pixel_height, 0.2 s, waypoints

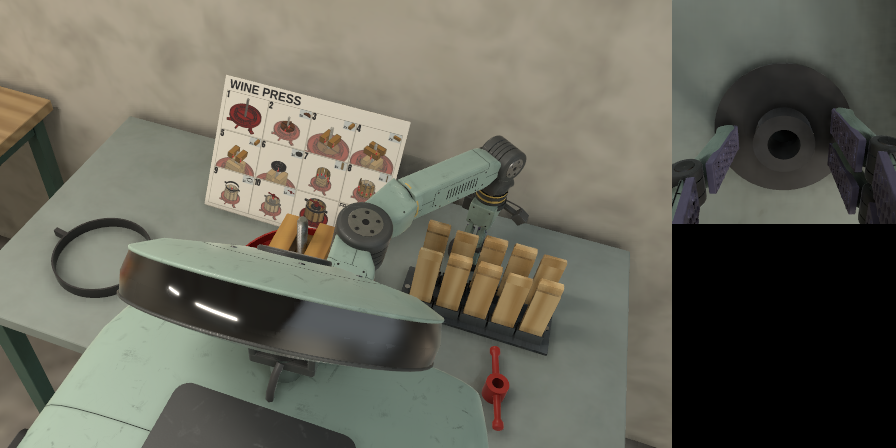R 365 1035 954, -1 100 -1, -51 -1 -86, 64. Base. Camera 1068, 4 72 69, 100 -6 0

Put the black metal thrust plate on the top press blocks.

R473245028501500499460 B500500500
